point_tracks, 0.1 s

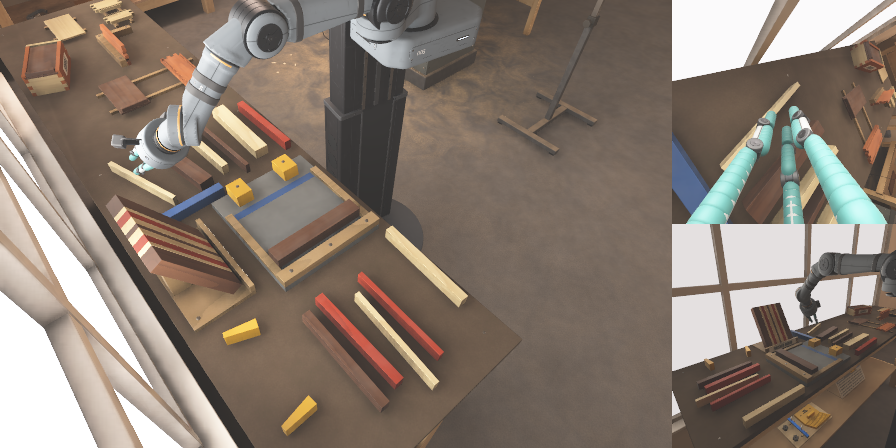R -486 -151 1108, -63 15 76, -60 -71 -37, 26. Base. Camera 863, 0 -62 -78
0: (155.0, 149.0, 1.017)
1: (146.1, 169.1, 1.116)
2: (132.1, 155.2, 1.100)
base: (0.000, 0.000, 0.000)

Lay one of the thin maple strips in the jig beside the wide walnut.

0: (149.2, 153.3, 1.033)
1: (141.4, 172.2, 1.134)
2: (128.0, 158.1, 1.118)
